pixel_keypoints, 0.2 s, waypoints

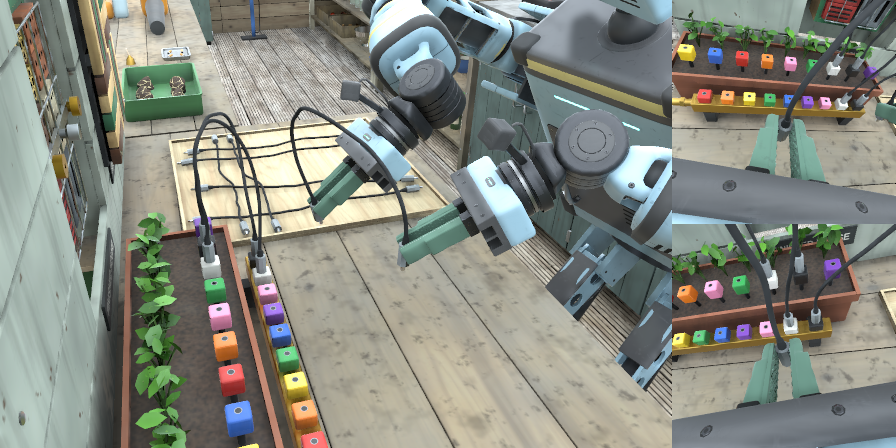R -21 -27 814, -71 69 9, -37 -49 79, 13. L 83 24 661, -85 48 21, -8 -52 85, 13. Base. Camera 577, 0 -86 -52

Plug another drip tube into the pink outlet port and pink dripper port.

R543384494482482501477472488 L648455500549527492551541509 B500500500
